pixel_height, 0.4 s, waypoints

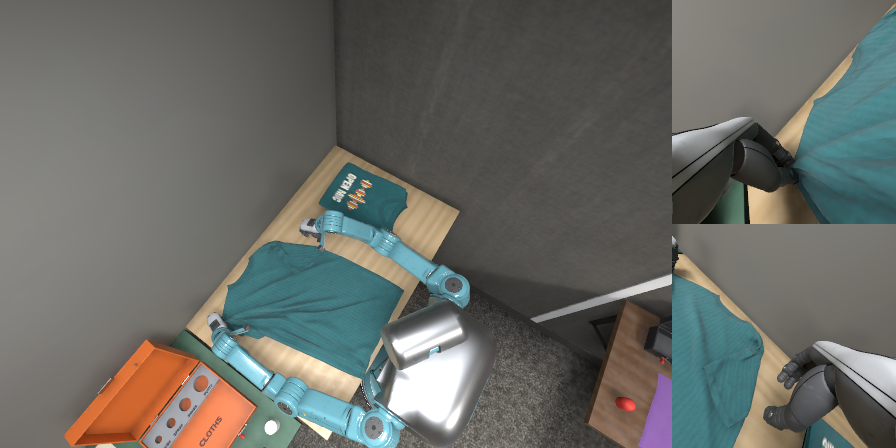R -110 1195 500, 7 100 -5, -85 9 53, 37, tips 15 21 124, 21 73 125, 5 73 125. L -479 1366 202, -10 99 10, 72 14 -68, 0, tips 15 -37 125, 22 -52 126, 4 -49 126. Base. Camera 1385, -2 91 42, 100 2 0

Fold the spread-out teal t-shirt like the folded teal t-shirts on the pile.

R312236191500500500501i500500500 L221322019500500500532t501518499i499479500m499476500
